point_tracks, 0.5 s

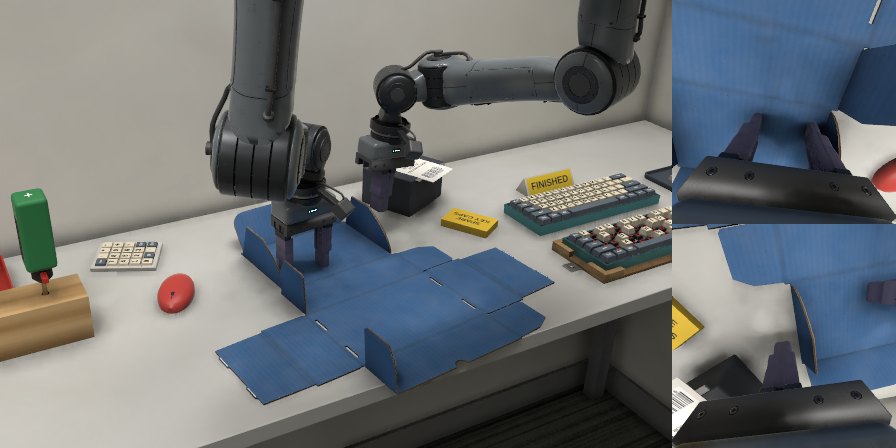R 77 -37 1486, -11 91 40, -82 15 -56, 0. L -52 65 1375, -1 88 47, -82 26 -51, 60. Base. Camera 1518, 1 -88 -47
0: (387.3, 138.0, 1.438)
1: (382.6, 201.3, 1.492)
2: (373.7, 202.8, 1.481)
10: (302.9, 196.6, 1.319)
11: (282.3, 269.2, 1.354)
12: (323.3, 255.5, 1.396)
base: (0.000, 0.000, 0.000)

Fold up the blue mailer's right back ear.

0: (444.5, 158.1, 1.388)
1: (442.9, 220.9, 1.448)
2: (434.1, 223.7, 1.438)
10: (345.1, 215.7, 1.232)
11: (316.6, 294.8, 1.262)
12: (369.6, 275.6, 1.313)
